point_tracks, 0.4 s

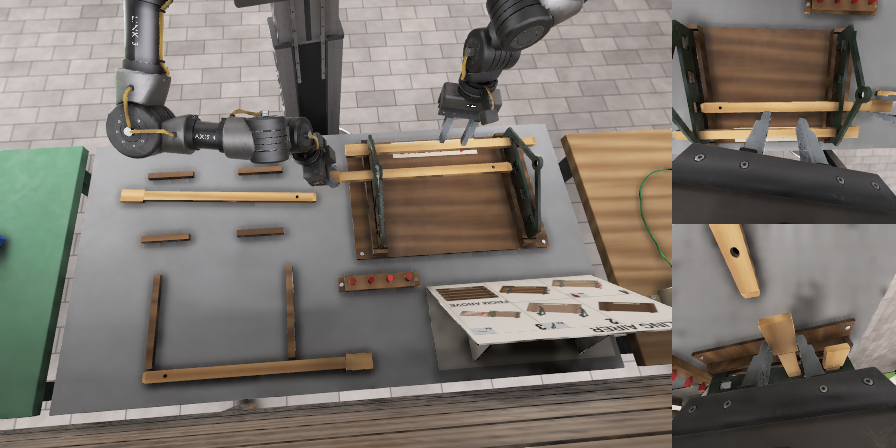R -9 -122 956, 41 29 86, -8 -93 35, 35. L 258 -189 824, -5 54 84, -99 -15 3, 36. Base. Camera 920, 2 -36 -93
0: (309.4, 153.6, 0.852)
1: (332.2, 184.6, 0.946)
2: (330.6, 165.4, 0.965)
10: (472.4, 91.0, 0.723)
11: (440.0, 135.0, 0.825)
12: (465.5, 138.5, 0.823)
base: (0.000, 0.000, 0.000)

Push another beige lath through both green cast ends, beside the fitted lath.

0: (325.3, 152.4, 0.854)
1: (346.2, 177.4, 0.953)
2: (345.5, 170.5, 0.961)
10: (472.5, 91.1, 0.723)
11: (440.1, 135.1, 0.825)
12: (465.6, 138.6, 0.823)
